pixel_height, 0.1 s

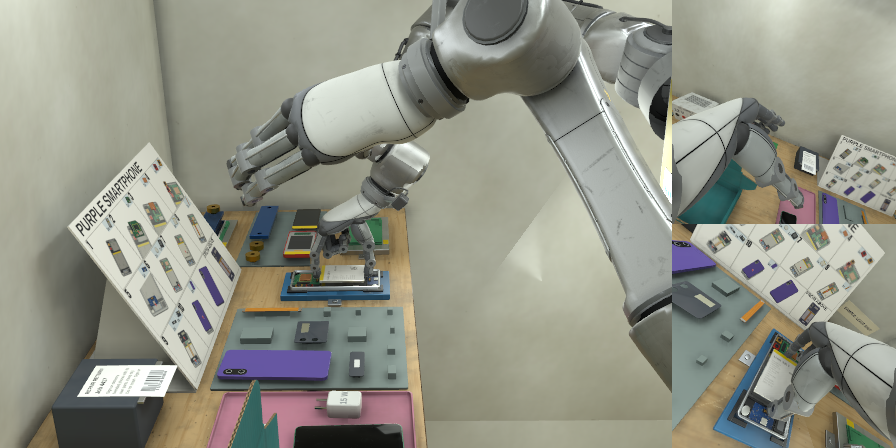R -12 617 1345, -2 100 2, -100 -2 6, 52, tips 11 4 134, 16 96 135, 7 49 68, -11 46 60. L -38 212 721, -33 62 71, 89 -5 46, 104, tips 9 10 133, 25 -112 135, 7 -113 135, -11 -113 131. Base. Camera 653, -1 36 93, 100 4 0

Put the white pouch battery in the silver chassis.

R341271036500500500485t500512500i501488500m500499500r500499500 L302154441500500500500 B500500500
